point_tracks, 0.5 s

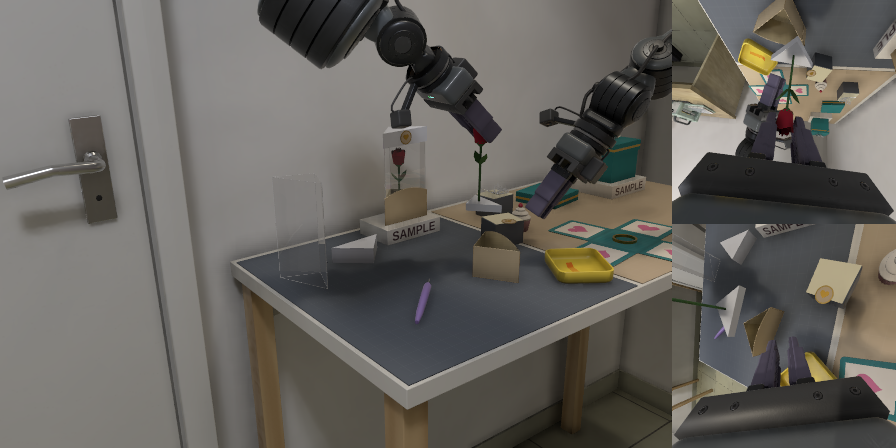R 334 -27 1015, -53 81 24, 57 13 81, 16. L 232 -147 962, 69 57 45, -35 -28 89, 24. Base. Camera 408, -5 -95 -32
0: (583.9, 145.6, 0.986)
1: (534.5, 205.0, 1.000)
2: (541.0, 208.3, 1.029)
10: (436.1, 77.1, 0.908)
11: (475.6, 126.7, 0.981)
12: (491.5, 130.8, 0.942)
base: (0.000, 0.000, 0.000)

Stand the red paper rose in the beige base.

0: (583.9, 145.6, 0.985)
1: (534.5, 205.0, 1.000)
2: (541.0, 208.3, 1.029)
10: (444.7, 103.1, 0.896)
11: (486.9, 151.4, 0.965)
12: (502.0, 156.7, 0.926)
